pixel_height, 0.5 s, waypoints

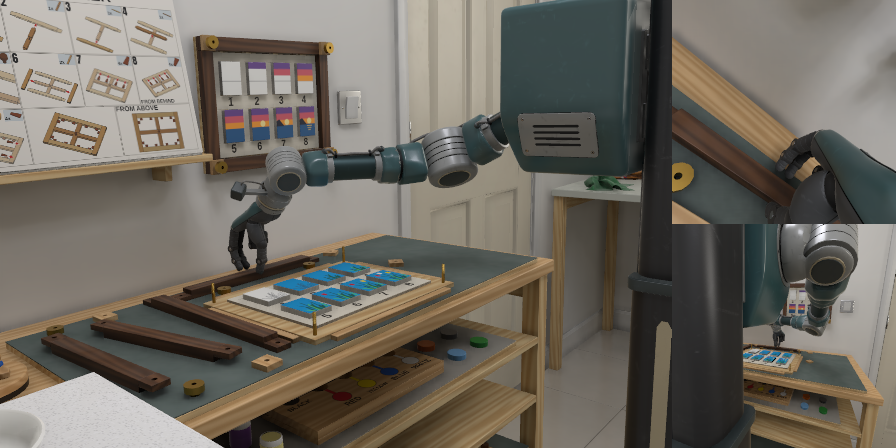R -185 316 1221, 1 100 0, -74 0 67, 36, tips 15 21 124, 24 72 125, 6 72 125, -10 40 66, -21 39 60. Base. Camera 357, -1 19 98, 100 4 0

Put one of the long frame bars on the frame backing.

R250269031t500500500i500500500m500500500r500500500l500500500 B500500500
